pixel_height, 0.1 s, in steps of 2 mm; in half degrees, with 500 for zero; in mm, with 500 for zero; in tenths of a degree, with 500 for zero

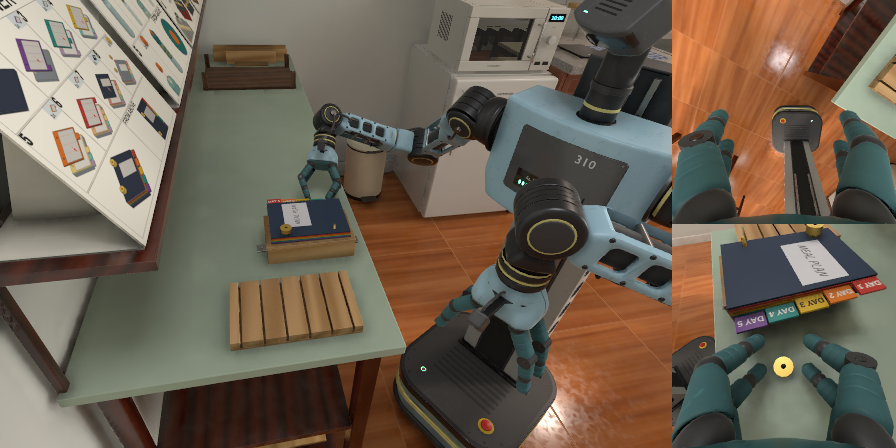R -13 608 880, -7 65 -76, -100 0 9, 39, tips 18 -27 131, 19 28 131, -19 28 131, -19 -28 131. L 239 467 336, 0 100 0, -65 0 76, 112, tips 19 66 131, 19 -66 131, -19 -66 131, -19 66 131. Base. Camera 1449, 4 62 78, 100 -6 0

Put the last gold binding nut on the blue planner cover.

R317200415499501500501t500500500i500501500m500500500r500500500 L487342491500500500500 B500500500
